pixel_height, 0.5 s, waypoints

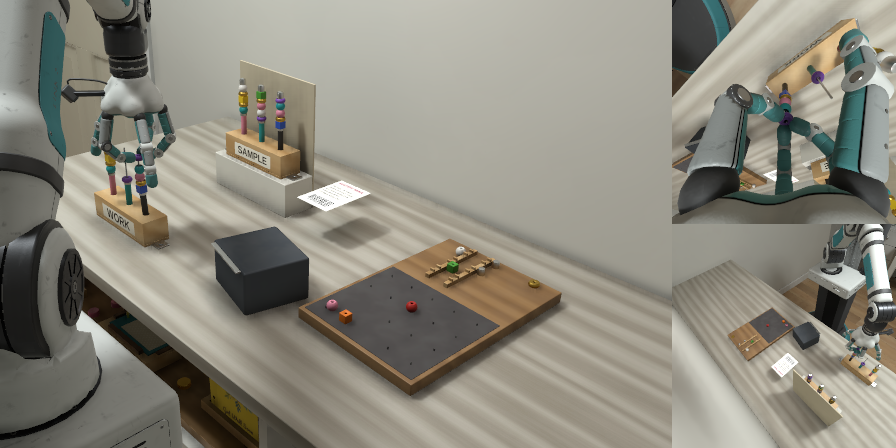R -320 472 1133, 0 100 0, 71 0 70, 12, tips 0 -13 132, 89 -29 145, 9 12 132, -8 11 132, -89 -29 145. Base. Camera 622, 2 46 89, 100 -3 0

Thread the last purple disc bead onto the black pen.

R138161148500500500488t500501500i499501500m496496496r503497497l500500500 B500500500
